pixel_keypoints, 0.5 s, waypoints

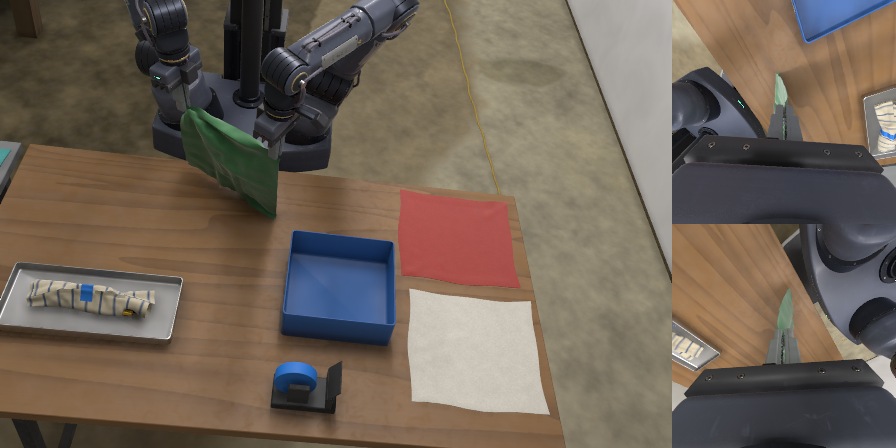R -336 -264 1569, -1 66 75, 52 -64 57, 3. L -128 -152 1499, -15 59 80, -53 63 -56, 2. Base. Camera 1248, 12 -68 -73

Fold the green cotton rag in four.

R314299485323366489329360486 L419381484414440489420433486 B500500500
